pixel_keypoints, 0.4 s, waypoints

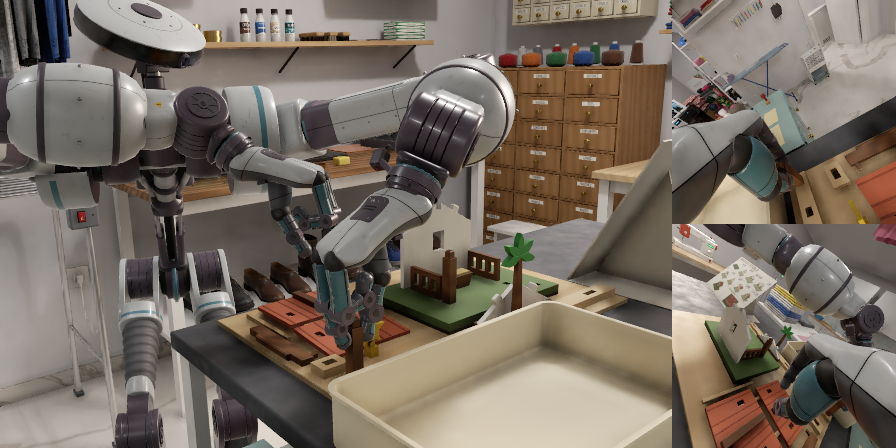R -32 29 985, 28 95 16, 91 -21 -37, 6, tips 21 39 154, 23 77 155, 9 54 93. L 21 124 755, 1 98 22, 76 -15 63, 1, tips 21 -41 153, 24 -72 155, 9 -54 82. Camera 396, -3 -97 -24

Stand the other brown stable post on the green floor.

R455414500469529501487524499t500500500i500500500m500500499 L517491497522639495512644498t502486496i502513495m500499497
